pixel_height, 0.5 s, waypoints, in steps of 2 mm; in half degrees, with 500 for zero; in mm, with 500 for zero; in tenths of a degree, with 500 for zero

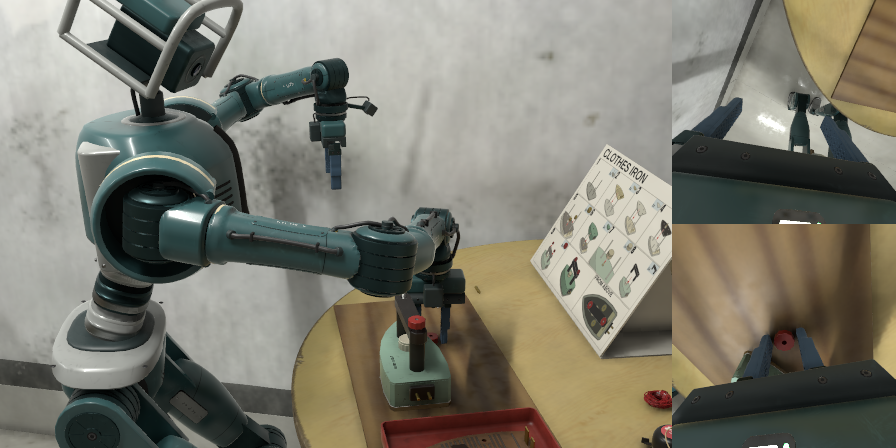R 145 665 1212, -1 100 0, 100 1 -4, 35. L -22 458 1538, 0 100 1, 10 1 -99, 110. Base. Camera 1467, -1 35 94, 100 4 0

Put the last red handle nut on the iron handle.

R430332404500500500465 L332174504 B500500500
